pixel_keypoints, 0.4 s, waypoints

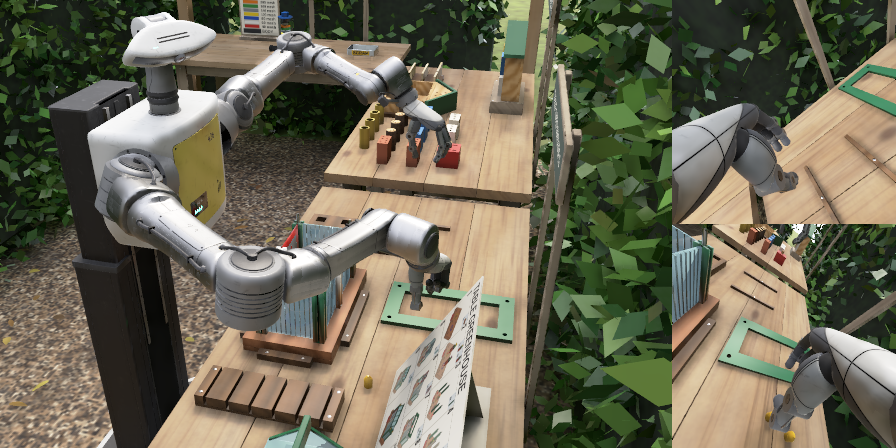R 185 158 1366, 0 88 48, 52 -41 75, 29, tips 15 20 122, 17 82 123, 6 47 80, -11 43 71. L 242 -184 1751, 1 88 48, -94 -16 31, 42, tips 14 -22 134, 25 -80 135, 6 -80 135, -11 -80 132. Base. Camera 926, -1 -88 -48

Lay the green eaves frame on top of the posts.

R615550559610628554612607559t500500500i500500499m500500500r500500500 L591332500576394501601398499t500500500i500500500m500500500 B500500500
